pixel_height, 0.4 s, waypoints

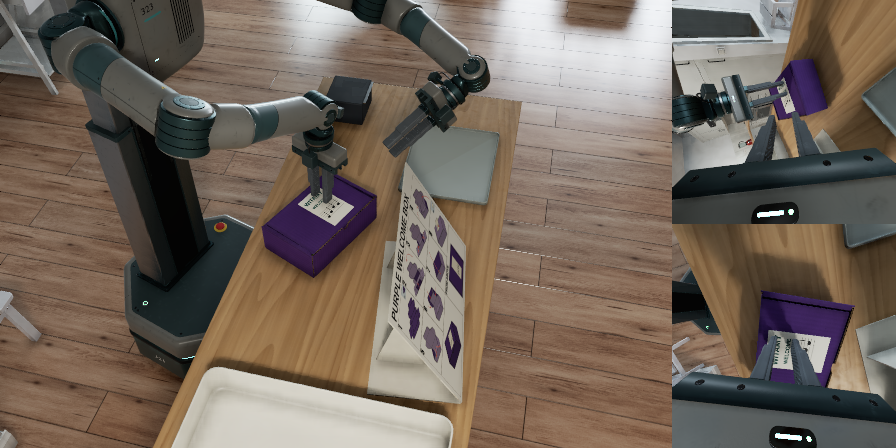R -88 1254 1262, -2 100 2, 78 3 -63, 27. L 85 1166 1325, -77 45 -46, 39 89 23, 30. Base. Camera 1345, -3 73 68, 100 4 0

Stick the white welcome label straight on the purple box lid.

R309187149500500500500 L392146178500500500500 B500500500
